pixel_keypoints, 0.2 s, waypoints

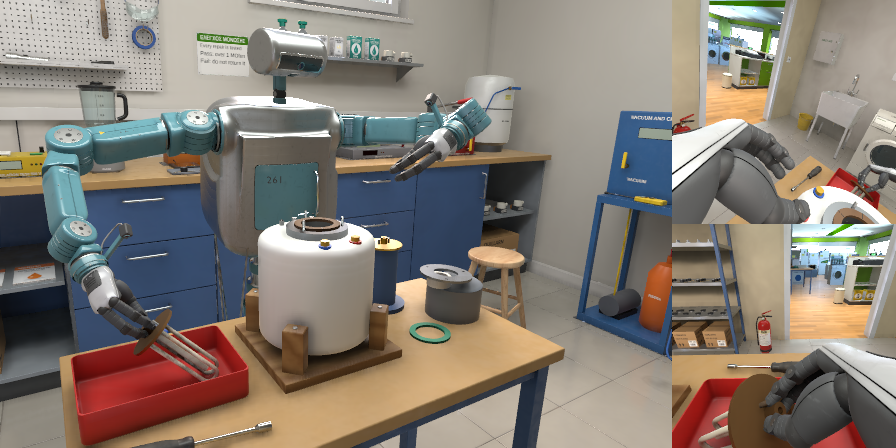R -350 188 872, 62 71 32, 19 26 -95, 7, tips 14 31 124, 25 51 125, 7 56 126. L 123 -107 952, -83 54 13, -2 -26 97, 36, tips 15 -21 125, 24 -72 125, 6 -72 125. Base. Camera 1243, 3 -97 -26

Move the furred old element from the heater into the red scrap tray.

R251599501306655497304663505t504524491i495487494m498489494 L611369500558416503562422497t500500500i500500500m500500500 B500500500
